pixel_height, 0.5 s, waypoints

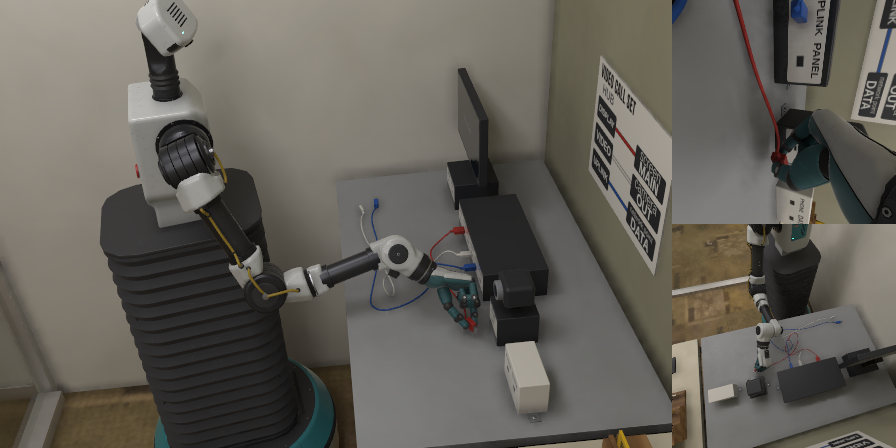R 181 1159 1248, 30 68 -67, 91 2 42, 1, tips 15 35 124, 16 57 126, 7 44 64, -10 42 58, -22 41 52. Base. Camera 1192, -6 57 82, 100 10 0

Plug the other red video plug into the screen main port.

R450293078499465501499t500507498i501492497m500500500r500500500l501499501
